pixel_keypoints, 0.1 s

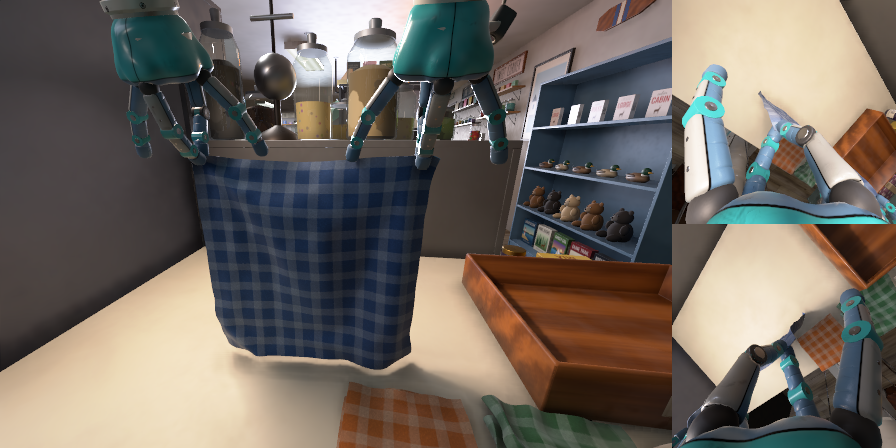R 94 -75 286, 5 78 63, -14 63 -77, 0, tips 0 -4 124, 76 0 122, 0 3 126, -76 0 122. L -163 -90 319, 7 78 62, 12 -63 77, 0, tips 0 -1 123, 76 0 122, 0 -9 126, -75 0 122. Base. Head 9 17. Camera 317, 0 -96 -30

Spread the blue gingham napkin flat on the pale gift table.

R606200530t500517490m500472483r500500500 L319219528373390526362403516t500486490i500500500m500526482r500500500 B500500500
